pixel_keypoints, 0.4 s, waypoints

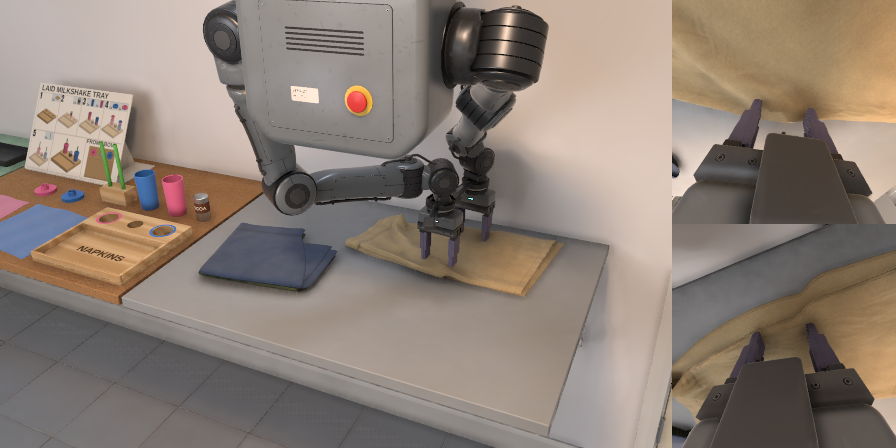R 359 21 1798, 4 89 46, 82 23 -52, 62. L 248 78 1642, 4 88 46, 82 23 -52, 61. Base. Camera 887, -4 -88 -46

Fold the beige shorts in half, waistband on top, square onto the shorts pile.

R637451500620507500649518500 L603492506617565506586551506 B500500500
